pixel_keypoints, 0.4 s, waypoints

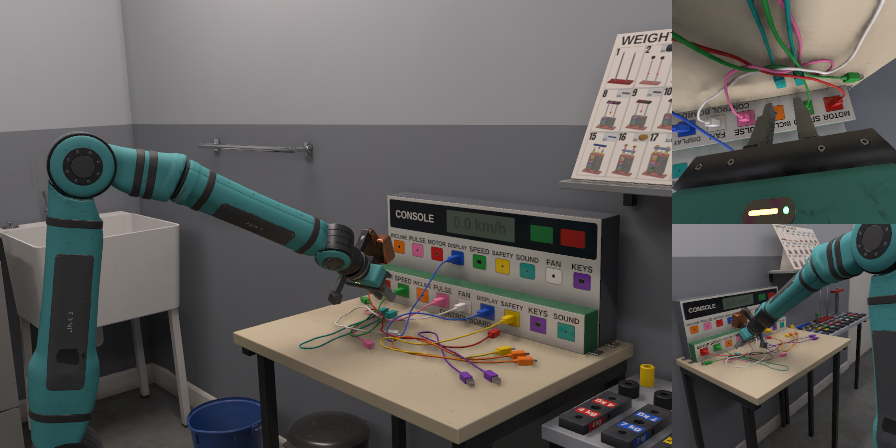R 117 170 1696, 54 54 65, -73 -9 67, 27. Camera 531, -4 -98 -18

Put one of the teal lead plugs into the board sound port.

R527588512560627511545622511
